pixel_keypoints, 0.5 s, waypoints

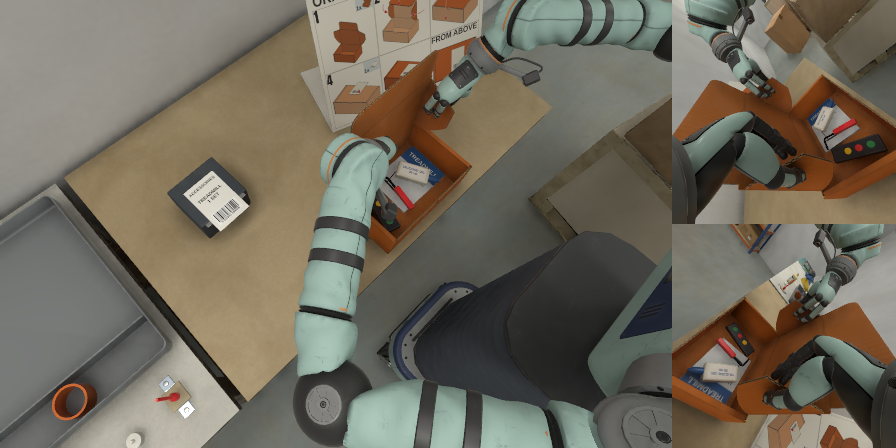R 196 -217 792, -14 24 96, -82 51 -25, 16, tips 12 16 105, 18 43 106, 4 45 105. L 66 -99 742, -15 24 96, -59 76 -28, 20, tips 12 -14 104, 17 -43 106, 3 -49 105. Base. Camera 858, 5 -34 -94

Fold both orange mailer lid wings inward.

R643311517610344513603352517t502521494i499490495m500495497 L570411518537445517546427512t500492499i500505498m500504500 B500500500
